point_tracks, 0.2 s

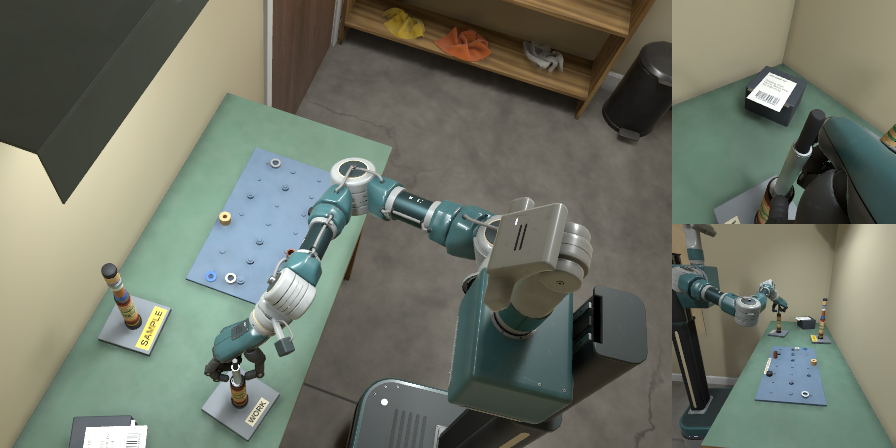R -188 297 1176, -3 82 58, -99 6 -14, 15, tips 17 26 106, 17 68 108, 6 43 74, -10 39 65, -22 39 59. Camera 1332, 10 -52 -85
0: (232.3, 334.3, 1.106)
1: (245.6, 378.3, 1.178)
2: (227.0, 380.1, 1.173)
3: (0.017, 0.026, 0.106)
4: (0.017, 0.068, 0.108)
5: (0.006, 0.043, 0.074)
6: (-0.010, 0.039, 0.065)
7: (-0.022, 0.039, 0.059)

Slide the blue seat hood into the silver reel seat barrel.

0: (231.9, 325.1, 1.108)
1: (245.8, 369.6, 1.180)
2: (225.9, 371.5, 1.175)
3: (0.017, 0.023, 0.106)
4: (0.017, 0.070, 0.108)
5: (0.006, 0.044, 0.074)
6: (-0.010, 0.040, 0.066)
7: (-0.021, 0.039, 0.059)
